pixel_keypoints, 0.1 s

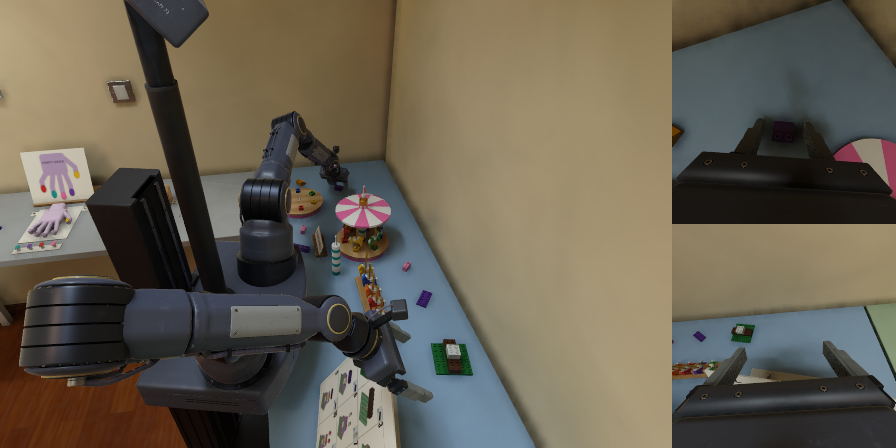R 136 248 739, 70 48 52, 17 60 -78, 110. L 13 -175 1798, 21 32 92, 93 21 -29, 56. Base. Camera 987, -1 -79 -61

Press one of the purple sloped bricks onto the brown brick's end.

R531674500565663500588758500 L496423504510443503494439504 B500500500
